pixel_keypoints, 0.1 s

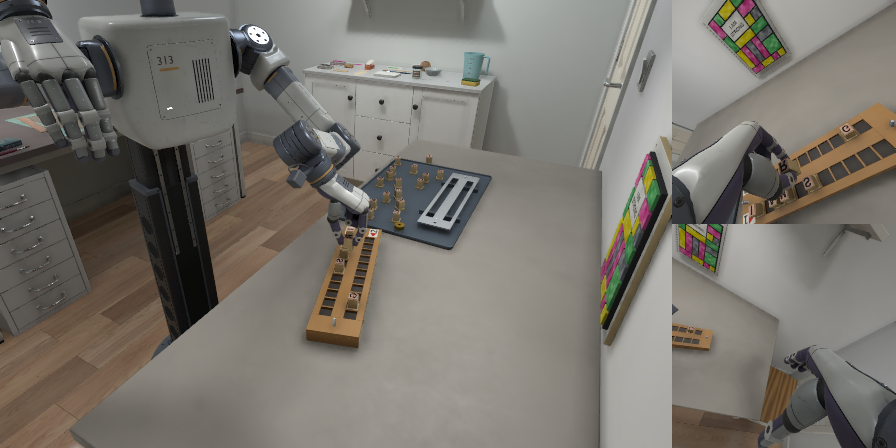R -312 -110 528, -1 86 50, 73 35 -59, 96, tips 15 -12 123, 21 106 124, 4 106 125, -13 107 122, -28 104 102. L 27 32 871, -1 86 51, -99 -8 12, 5, tips 16 -32 124, 16 -59 126, 7 -45 62, -10 -43 56, -22 -42 51. Base. Camera 1434, 1 -86 -50

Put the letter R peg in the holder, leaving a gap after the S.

R222213500236354500271385500 L502466466497545467507546467t502482494i503518494m500500500r500500500l500500500 B500500500
